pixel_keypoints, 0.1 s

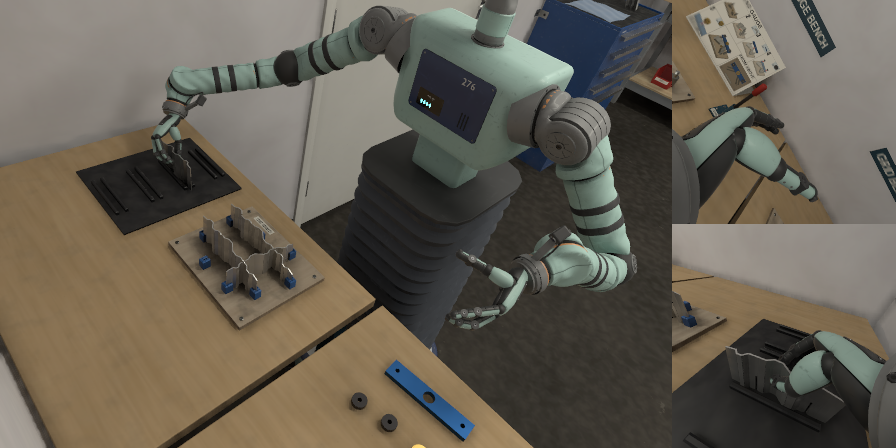R -424 -170 1257, 24 93 29, -73 37 -57, 5, tips 13 31 103, 18 48 104, 3 50 105. L 187 93 731, -96 -26 -7, 21 -89 41, 81, tips 13 10 103, 18 -89 104, 3 -89 105. Base. Camera 854, 17 -72 -68

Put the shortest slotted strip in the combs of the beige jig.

R322334500341401498334403502t501513495i499491497m500496498 L694619500624545500617637500 B500500500
